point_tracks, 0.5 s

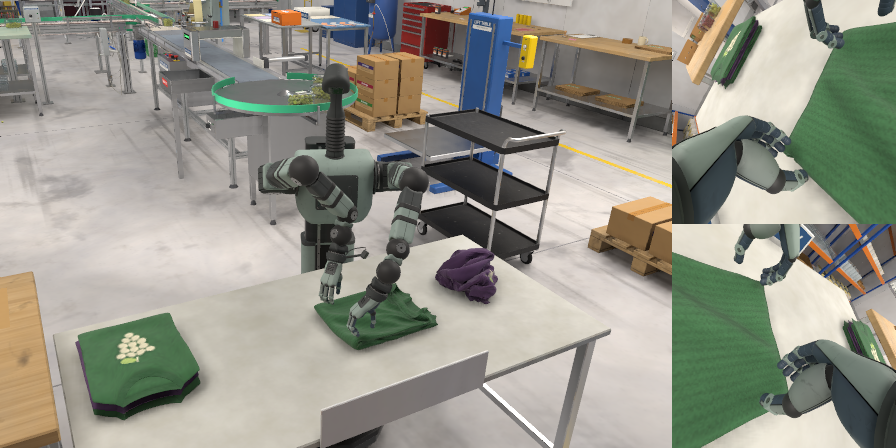R -5 234 1955, 5 83 55, -43 52 -74, 38, tips 13 14 104, 17 65 105, 3 64 105, -11 65 102. L 84 310 1809, 16 87 46, 96 -25 13, 38, tips 13 -14 104, 18 -65 105, 3 -64 105, -11 -65 102. Base. Camera 1925, 2 -90 -43
0: (331.4, 266.0, 1.888)
1: (337.3, 289.9, 1.976)
2: (329.6, 300.8, 1.933)
3: (0.013, 0.014, 0.104)
4: (0.017, 0.065, 0.105)
5: (0.003, 0.064, 0.105)
6: (-0.011, 0.065, 0.102)
10: (357.0, 293.7, 1.754)
11: (372.1, 323.8, 1.813)
12: (353.7, 329.1, 1.805)
13: (0.013, -0.014, 0.104)
14: (0.018, -0.065, 0.105)
15: (0.003, -0.064, 0.105)
16: (-0.011, -0.065, 0.102)
base: (0.000, 0.000, 0.000)

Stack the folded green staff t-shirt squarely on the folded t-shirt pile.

0: (320.4, 271.2, 1.890)
1: (331.4, 295.3, 1.972)
2: (318.9, 304.9, 1.940)
3: (0.013, 0.014, 0.105)
10: (349.1, 298.1, 1.759)
11: (365.1, 327.5, 1.819)
12: (346.7, 333.3, 1.810)
15: (0.003, -0.065, 0.105)
